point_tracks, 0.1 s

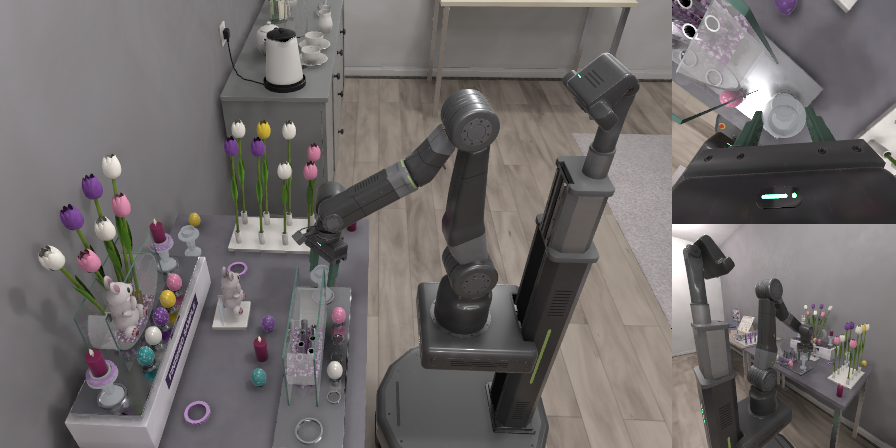R -35 131 1439, -11 83 54, -66 -47 59, 59. Base. Camera 1123, -1 -77 -64
0: (326.1, 235.5, 1.374)
1: (331.4, 281.7, 1.416)
2: (311.6, 265.8, 1.462)
base: (0.000, 0.000, 0.000)

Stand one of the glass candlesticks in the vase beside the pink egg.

0: (326.5, 237.5, 1.378)
1: (331.2, 283.1, 1.421)
2: (312.4, 267.9, 1.465)
